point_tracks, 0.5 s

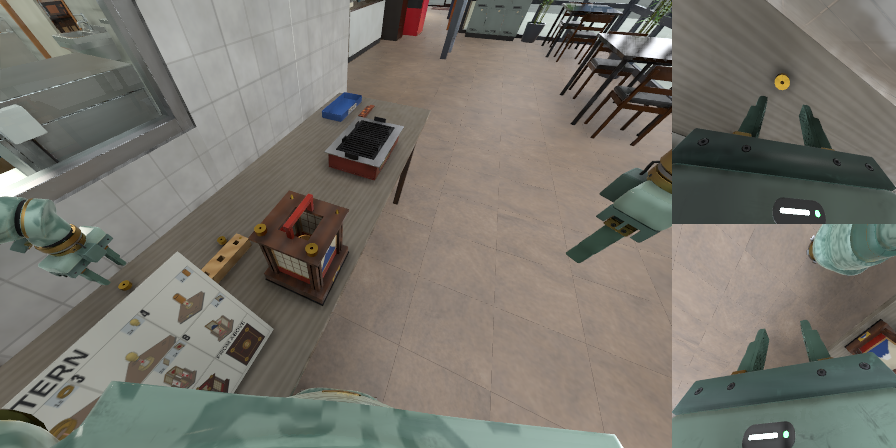R 390 35 343, 1 64 77, -90 33 -27, 46. L -587 123 585, 1 65 76, 13 -76 64, 46. Base. Camera 1416, 0 -64 -77
0: (682.9, 185.7, 0.250)
1: (602.3, 238.1, 0.352)
2: (576.5, 253.6, 0.334)
10: (68.2, 243.8, 0.494)
11: (119.7, 259.3, 0.606)
12: (100.2, 281.9, 0.564)
base: (0.000, 0.000, 0.000)

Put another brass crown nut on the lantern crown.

0: (682.7, 185.6, 0.251)
1: (602.2, 238.0, 0.352)
2: (576.6, 253.5, 0.335)
10: (76.1, 251.0, 0.516)
11: (124.0, 264.4, 0.629)
12: (106.4, 286.6, 0.587)
